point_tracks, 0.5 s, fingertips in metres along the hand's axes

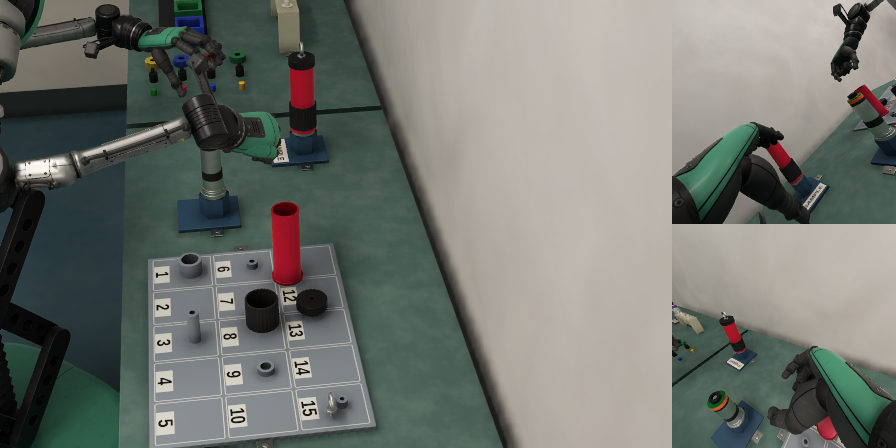R -150 -133 1865, -25 27 93, 93 -21 32, 29, tips 15 17 124, 15 77 125, 6 43 74, -10 40 66, -22 39 60. L -273 -287 2193, 64 75 14, -62 40 67, 96, tips 15 12 123, 21 -106 124, 4 -106 125, -12 -107 122, -28 -104 102. Base. Camera 1184, 0 -82 -58
0: (258.9, 116.7, 1.754)
1: (231.1, 145.6, 1.857)
2: (259.0, 140.1, 1.873)
3 thumb: (0.015, 0.017, 0.124)
4 index: (0.015, 0.077, 0.125)
5 middle: (0.006, 0.043, 0.074)
6 ring: (-0.010, 0.040, 0.066)
7 little: (-0.022, 0.039, 0.060)
10: (155.0, 28.5, 2.175)
11: (180.0, 90.5, 2.231)
12: (212.1, 61.4, 2.154)
13 thumb: (0.015, 0.012, 0.123)
14 index: (0.021, -0.106, 0.124)
15 middle: (0.004, -0.106, 0.125)
16 ring: (-0.012, -0.107, 0.122)
17 little: (-0.028, -0.104, 0.102)
base: (0.000, 0.000, 0.000)

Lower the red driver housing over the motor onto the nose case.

0: (264.1, 106.3, 1.740)
1: (242.7, 155.1, 1.832)
2: (271.1, 150.2, 1.846)
7 little: (-0.021, 0.039, 0.059)
10: (155.1, 28.6, 2.175)
11: (180.1, 90.6, 2.231)
12: (212.1, 61.5, 2.154)
